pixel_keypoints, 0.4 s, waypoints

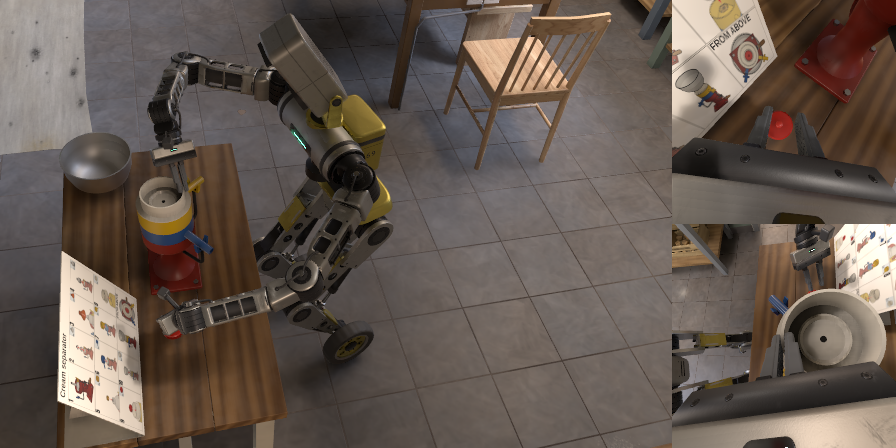R -416 -99 1766, 20 94 27, -89 29 -35, 5. L -452 250 1786, -49 8 87, 77 -44 47, 32. Base. Camera 1643, 9 -65 -76

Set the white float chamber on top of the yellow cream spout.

R335380501350443500343446501 L348640505 B500500500
